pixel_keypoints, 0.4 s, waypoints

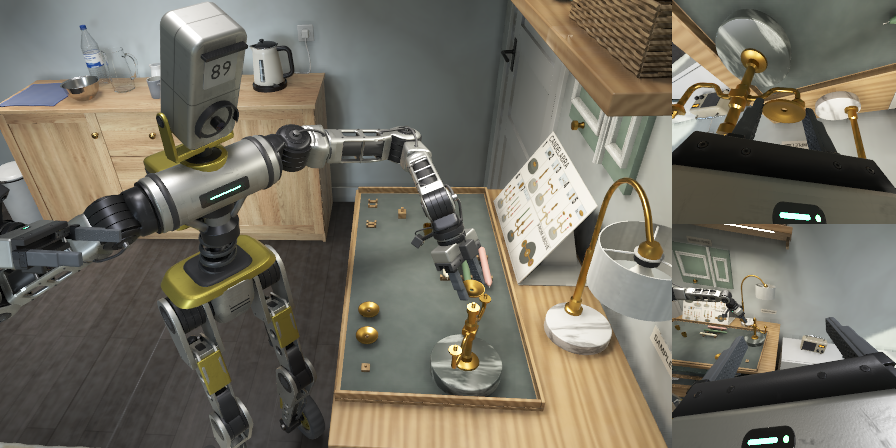R -374 35 785, 100 5 -5, -6 26 -97, 110. L 304 142 1139, 40 89 22, 70 -45 56, 55. Base. Camera 983, -6 -81 -58

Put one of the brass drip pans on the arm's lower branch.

R185526500 L627524500654581500640605503
